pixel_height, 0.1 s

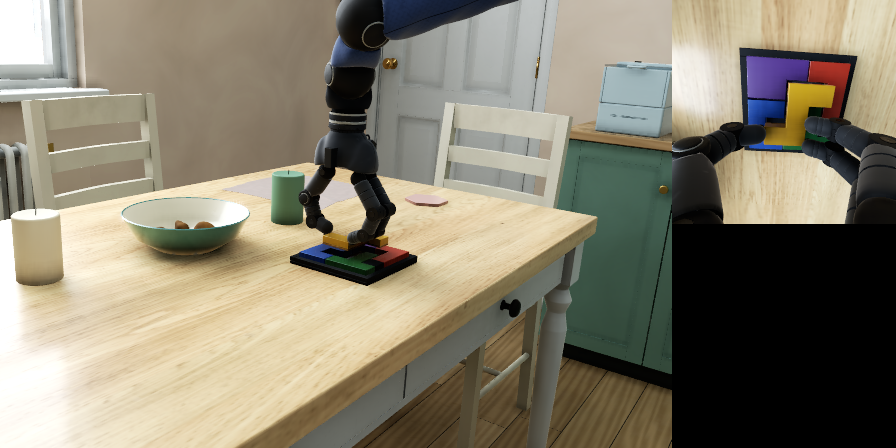R 25 322 1078, 1 100 -1, 81 -1 -59, 44, tips 0 -33 159, 15 33 161, -15 33 161. Base. Camera 371, 1 27 96, 100 -5 0

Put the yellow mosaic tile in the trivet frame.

R341237047500500500485t500515493i500488495m500488496 B500500500
